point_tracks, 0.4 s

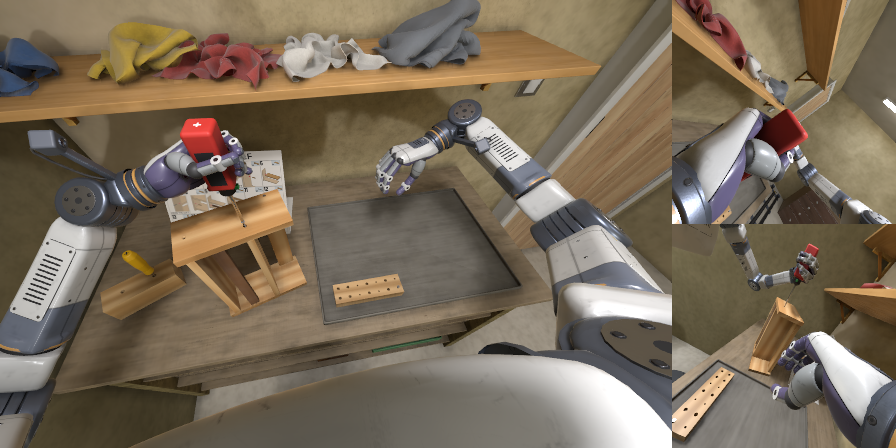R 145 -89 611, -33 78 53, -90 -8 -44, 30, tips 15 24 124, 21 69 125, 4 69 126, -12 70 122, -28 72 109. L -147 -99 358, 96 14 -25, -25 83 -50, 0, tips 20 -41 118, 21 -54 120, 6 -43 118, -11 -42 111, -28 -60 110. Base. Head -14 52. Camera 738, 0 -62 -79
0: (416.0, 143.0, 0.547)
1: (399.6, 189.6, 0.622)
2: (383.9, 186.7, 0.600)
3: (0.015, 0.024, 0.124)
4: (0.021, 0.069, 0.125)
5: (0.004, 0.069, 0.126)
6: (-0.012, 0.070, 0.122)
7: (-0.028, 0.072, 0.109)
10: (172.2, 151.6, 0.387)
11: (233.0, 161.3, 0.353)
12: (239.1, 152.0, 0.363)
13: (0.020, -0.041, 0.118)
14: (0.021, -0.054, 0.120)
15: (0.006, -0.043, 0.118)
16: (-0.011, -0.042, 0.111)
17: (-0.028, -0.060, 0.110)
base: (0.000, 0.000, 0.000)
head: (-0.243, 0.908)

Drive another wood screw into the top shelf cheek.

0: (415.1, 142.6, 0.549)
1: (399.0, 189.1, 0.624)
2: (383.2, 186.2, 0.601)
5: (0.004, 0.070, 0.126)
6: (-0.012, 0.069, 0.122)
7: (-0.027, 0.072, 0.109)
10: (176.7, 157.5, 0.400)
11: (234.7, 166.0, 0.363)
12: (240.6, 157.0, 0.373)
13: (0.020, -0.079, 0.094)
14: (0.020, -0.034, 0.112)
15: (0.005, -0.040, 0.117)
16: (-0.011, -0.041, 0.110)
17: (-0.023, -0.057, 0.109)
head: (-0.241, 0.908)
